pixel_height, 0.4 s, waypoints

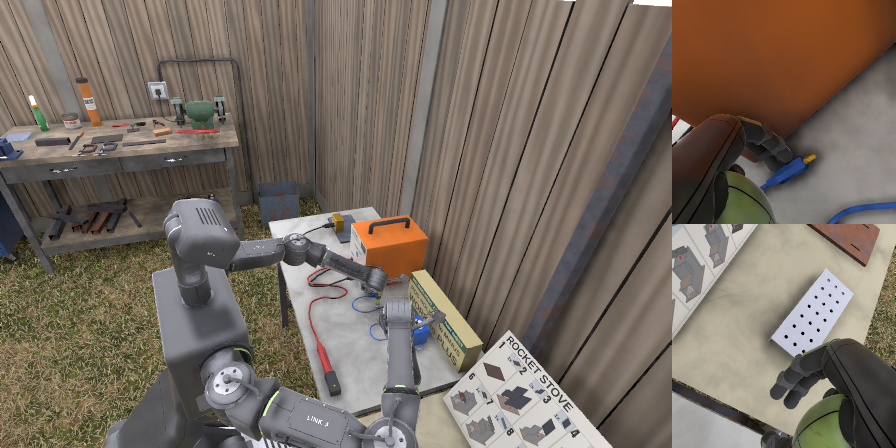R 199 856 559, -2 92 39, 23 39 -89, 27, tips 14 25 124, 24 68 126, 6 67 125, -10 40 66, -22 39 59. L 182 1024 1003, 9 100 2, 10 1 -99, 59, tips 15 -9 125, 23 -84 125, 7 -82 126, -10 -40 66, -21 -39 59. Base. Camera 1047, 2 56 83, 100 -3 0

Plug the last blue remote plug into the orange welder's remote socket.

R402374191500500500499t499500500i499500500m499500500r500500500l500500500 L374296020499499500503t500500500i500499500m500494499r500500500l500500500 B500500500
